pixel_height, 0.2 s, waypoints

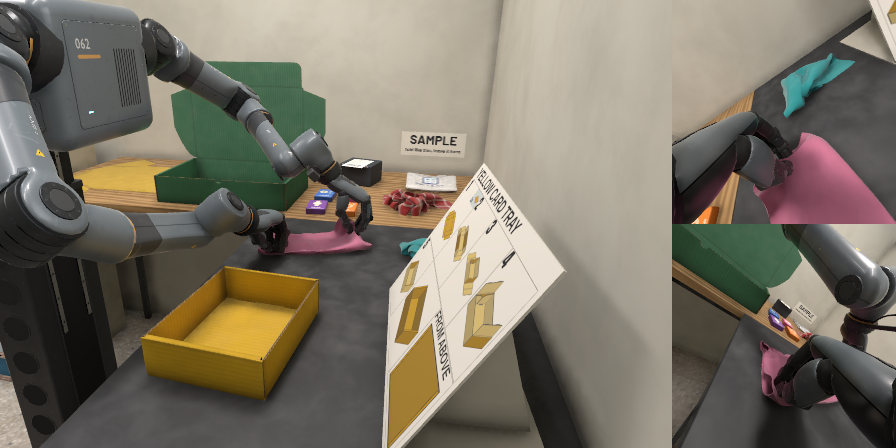R -149 428 973, 17 93 32, 45 -37 81, 0, tips 17 44 122, 24 53 125, 6 49 124, -13 48 121. L 44 405 1034, -2 100 0, -100 -2 -7, 0, tips 18 -41 121, 24 -57 124, 6 -59 124, -13 -54 121. Base. Camera 444, 0 35 93, 100 -1 0

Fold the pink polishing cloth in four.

R270247015500500500500t502514494i499490496m500495497r500500500 L351225046500500500499t501492497i499506498m500503499r500500500 B500500500
